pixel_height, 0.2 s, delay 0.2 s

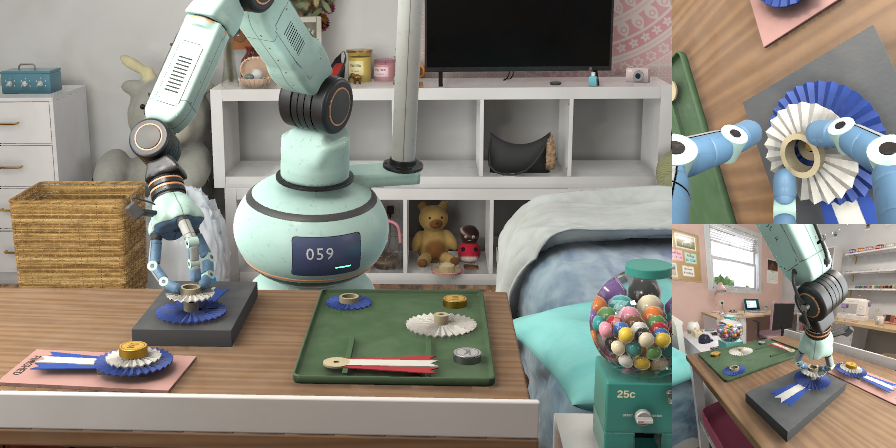R -245 510 1751, 27 80 -53, -34 60 72, 38, tips 0 -27 147, 23 13 146, -23 14 147. Camera 599, 0 23 97, 100 2 0

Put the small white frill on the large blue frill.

R190283083500500500498i499500500m502500500
